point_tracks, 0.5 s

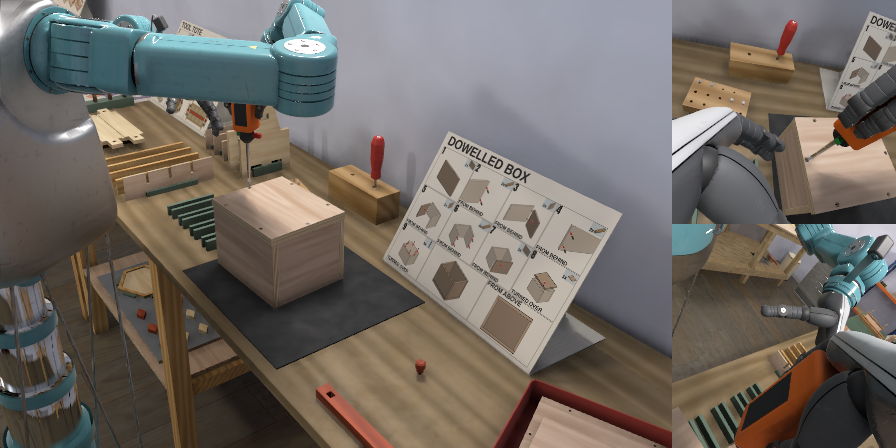R -178 -218 1279, -10 88 47, -85 -32 42, 35, tips 4 21 123, 21 69 124, 5 72 127. L -282 -212 1328, 27 85 -46, -65 -19 -74, 96, tips 16 13 123, 21 -104 125, 4 -106 126. Base. Camera 739, 1 -88 -48
0: (244.7, 47.7, 1.223)
1: (254.1, 113.4, 1.268)
2: (231.8, 106.4, 1.291)
3: (0.004, 0.021, 0.123)
4: (0.021, 0.069, 0.124)
5: (0.005, 0.072, 0.127)
10: (184.4, 72.6, 1.383)
11: (170.4, 108.0, 1.285)
12: (216.8, 125.9, 1.371)
13: (0.016, 0.013, 0.123)
14: (0.021, -0.104, 0.125)
15: (0.004, -0.106, 0.126)
base: (0.000, 0.000, 0.000)

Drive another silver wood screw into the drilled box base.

0: (245.2, 52.1, 1.226)
1: (251.2, 116.6, 1.274)
2: (234.8, 111.4, 1.291)
3: (0.017, 0.057, 0.111)
4: (0.020, 0.052, 0.119)
5: (0.005, 0.052, 0.119)
10: (184.6, 72.5, 1.383)
11: (170.5, 107.9, 1.285)
12: (217.0, 125.8, 1.371)
13: (0.015, 0.013, 0.123)
14: (0.021, -0.106, 0.125)
15: (0.004, -0.107, 0.126)
